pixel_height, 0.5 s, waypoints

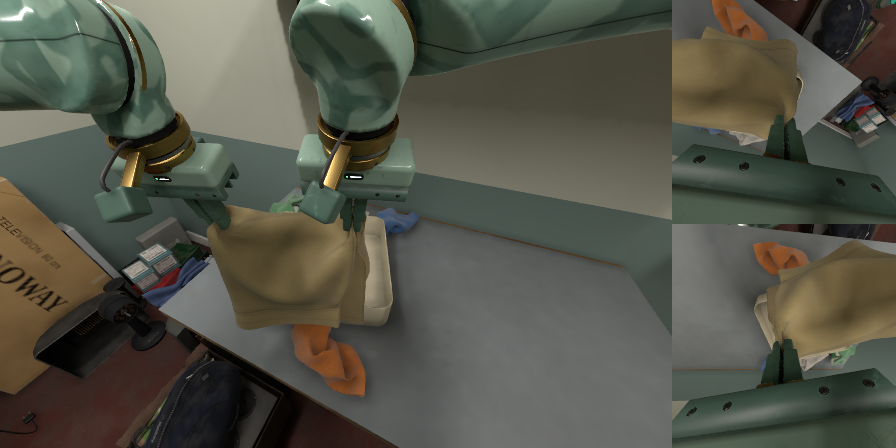R 23 200 243, 3 97 26, -99 0 12, 3. L -178 214 264, 4 97 25, -99 1 11, 4. Base. Head 0 40. Camera 556, 0 64 77, 100 0 0

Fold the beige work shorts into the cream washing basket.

R355227362497500500499 L206212370497500501497 B500500500
